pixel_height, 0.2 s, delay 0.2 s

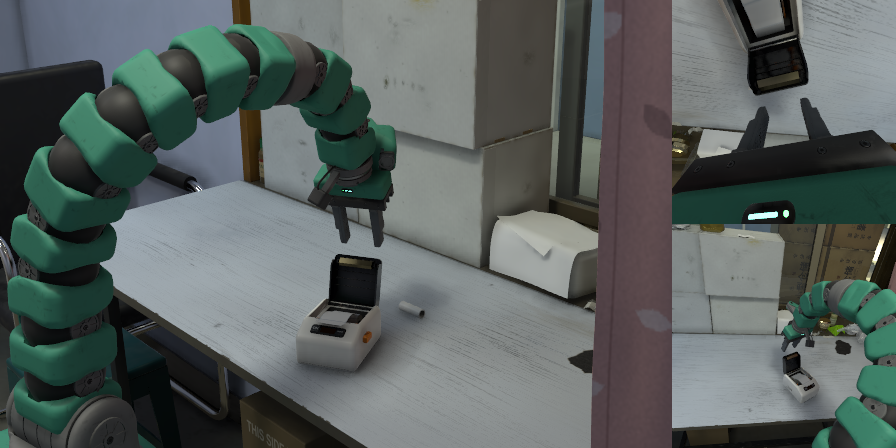R 25 525 1343, 12 95 29, -93 0 37, 45. Camera 677, -1 35 94, 100 3 0

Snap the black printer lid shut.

R362247127501500499500
